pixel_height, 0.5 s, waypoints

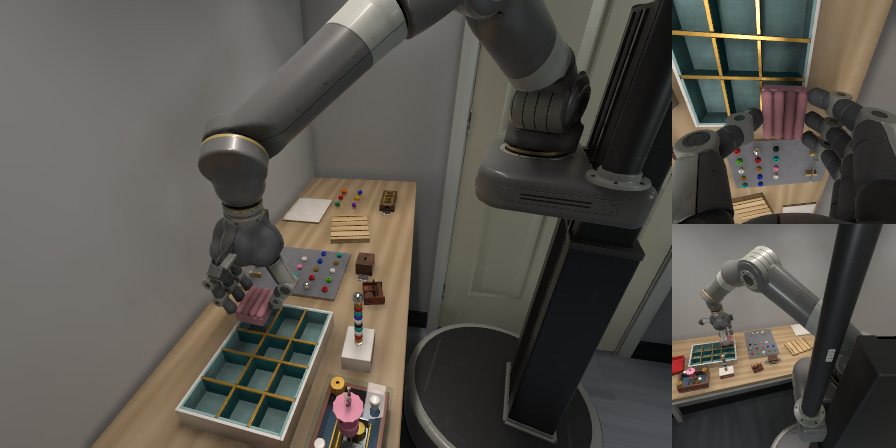R -165 394 454, -9 99 10, -96 -11 26, 49, tips 0 -37 175, 30 35 178, 0 35 178, -30 35 178. Camera 485, -2 48 88, 100 5 0

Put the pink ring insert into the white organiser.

R256296087499500500485t500513497i500493499m500493499r500493498
